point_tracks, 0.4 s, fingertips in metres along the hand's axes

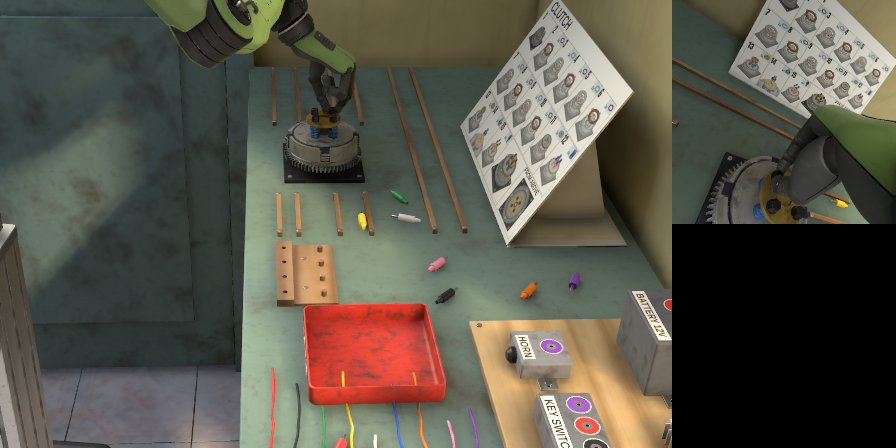R -6 -205 1673, -2 87 49, 99 9 -13, 0, tips 16 36 124, 16 56 124, 7 44 68, -10 40 60. Base. Camera 814, 3 -85 -53
0: (332.9, 38.2, 1.615)
1: (326.0, 104.5, 1.675)
2: (337.3, 105.4, 1.672)
3 thumb: (0.016, 0.036, 0.124)
4 index: (0.016, 0.056, 0.124)
5 middle: (0.007, 0.044, 0.068)
6 ring: (-0.010, 0.040, 0.060)
base: (0.000, 0.000, 0.000)

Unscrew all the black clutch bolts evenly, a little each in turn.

0: (316.5, 37.3, 1.636)
1: (326.8, 106.9, 1.670)
2: (335.4, 103.5, 1.681)
3 thumb: (0.017, 0.048, 0.119)
4 index: (0.018, 0.046, 0.120)
5 middle: (0.007, 0.044, 0.065)
6 ring: (-0.010, 0.041, 0.058)
base: (0.000, 0.000, -0.001)
